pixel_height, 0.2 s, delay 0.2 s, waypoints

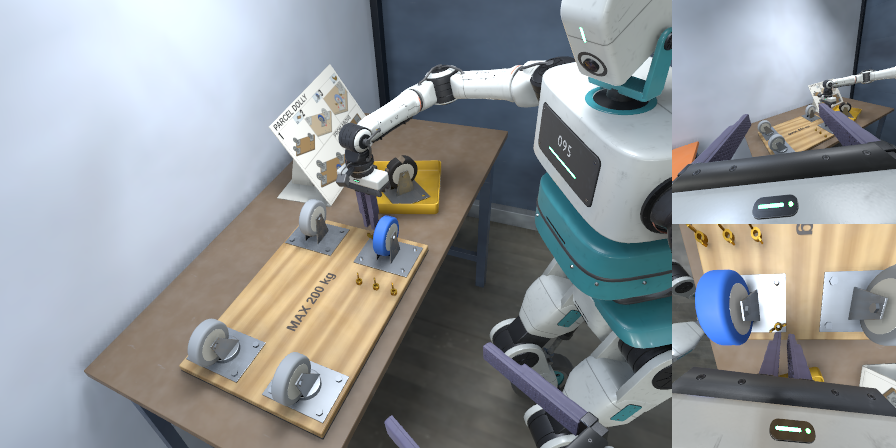R -31 850 1003, 5 100 -3, -78 5 62, 13. L 48 492 286, -54 7 84, 84 -3 55, 128. Base. Camera 919, -10 64 76, 99 15 0

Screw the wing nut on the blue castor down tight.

R370221069499481500500 L447393426 B500500500
